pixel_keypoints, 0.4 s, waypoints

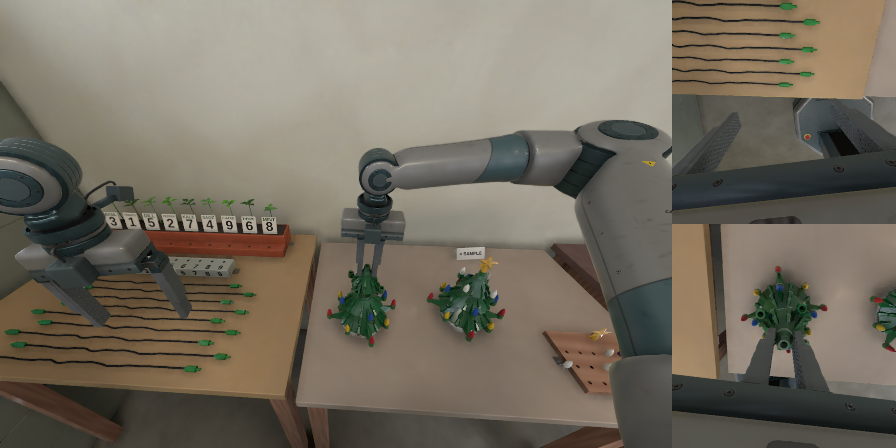R 77 115 561, 0 82 58, 99 6 -9, 24. L -343 158 398, 0 82 58, 99 -7 10, 128. Base. Camera 1373, 0 -82 -58

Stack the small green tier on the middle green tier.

R533525535525578529533579533 L267559501351624500262638500 B500500500
